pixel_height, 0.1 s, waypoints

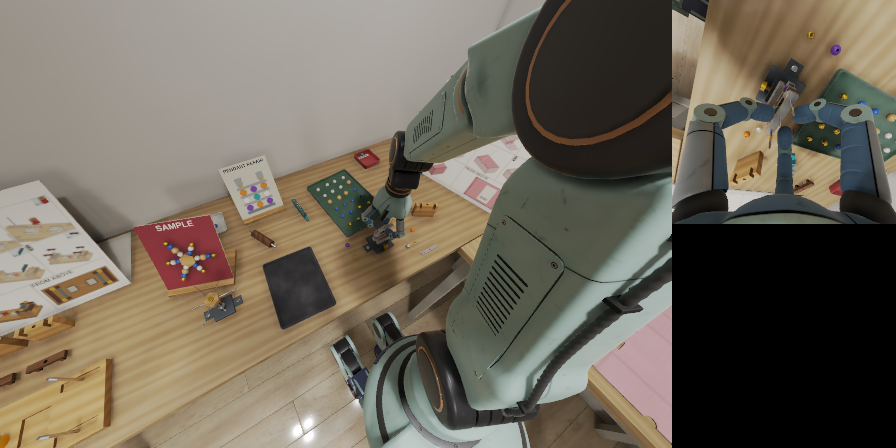R 133 527 356, -6 100 -3, -49 0 87, 22, tips 0 -20 133, 15 10 132, -15 10 132. Base. Head -28 55. Camera 605, 0 82 57, 100 0 0

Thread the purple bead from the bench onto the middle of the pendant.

R382226079500500500502t500500500i501501500m498500501 B500500500 E500499
